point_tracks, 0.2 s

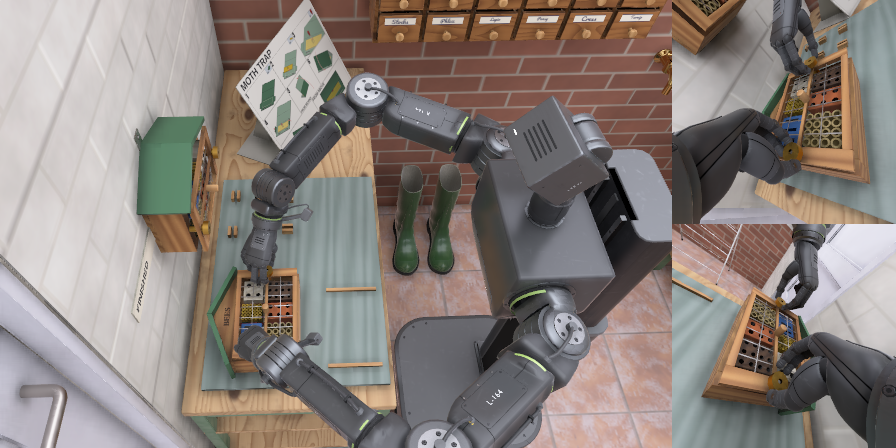R -154 106 1179, -2 59 81, -35 75 -56, 30, tips 12 18 104, 20 60 105, 5 60 106, -9 33 56, -18 33 50. L -150 259 1074, -2 55 83, 68 62 -39, 17, tips 16 -24 104, 20 -56 105, 4 -50 104, -9 -36 47, -18 -36 43. Base. Camera 1953, 1 -56 -83
0: (260.6, 240.0, 1.082)
1: (270.5, 261.5, 1.193)
2: (261.2, 279.4, 1.165)
3: (0.012, 0.018, 0.104)
4: (0.020, 0.060, 0.105)
5: (0.005, 0.060, 0.106)
6: (-0.009, 0.033, 0.056)
7: (-0.018, 0.033, 0.050)
10: (255.3, 328.1, 0.973)
11: (267.0, 357.3, 1.066)
12: (255.5, 344.4, 1.081)
13: (0.016, -0.024, 0.104)
14: (0.020, -0.056, 0.105)
15: (0.004, -0.050, 0.104)
16: (-0.009, -0.036, 0.047)
17: (-0.018, -0.036, 0.043)
base: (0.000, 0.000, 0.000)

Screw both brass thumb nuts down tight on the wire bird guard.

0: (260.8, 239.7, 1.082)
1: (270.5, 261.6, 1.192)
2: (261.4, 279.0, 1.165)
3: (0.012, 0.019, 0.104)
10: (255.3, 327.9, 0.973)
11: (264.5, 354.0, 1.070)
12: (258.1, 347.2, 1.077)
13: (0.010, -0.047, 0.095)
14: (0.019, -0.043, 0.101)
15: (0.005, -0.046, 0.102)
